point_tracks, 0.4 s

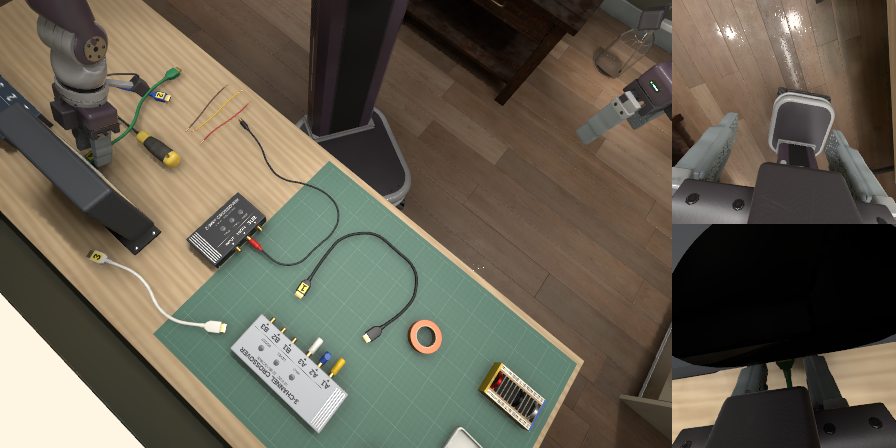R -459 -139 653, -38 58 72, -75 -65 13, 40. L 451 -160 561, -10 31 94, -94 29 -20, 94. Base. Camera 659, 10 -32 -94
0: (83.8, 96.2, 0.566)
1: (103.5, 159.6, 0.649)
2: (82.6, 140.2, 0.656)
10: (691.1, 71.0, 0.448)
11: (584.0, 133.0, 0.550)
12: (638.6, 116.9, 0.572)
base: (0.000, 0.000, 0.000)

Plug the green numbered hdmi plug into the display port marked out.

0: (82.9, 92.4, 0.561)
1: (102.8, 156.7, 0.644)
2: (81.9, 137.1, 0.651)
